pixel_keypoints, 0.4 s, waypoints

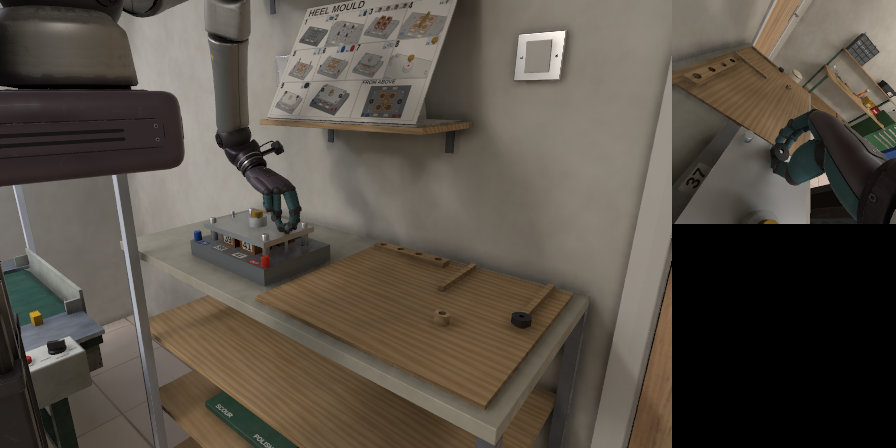R -113 1 946, 14 97 18, 73 2 -68, 23, tips 17 27 124, 24 64 126, 6 66 125, -10 43 56, -22 42 51. Base. Camera 380, -1 -96 -29

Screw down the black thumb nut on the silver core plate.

R439419499440499502457499497t500493500i500508500m500507500r500499500l501499501
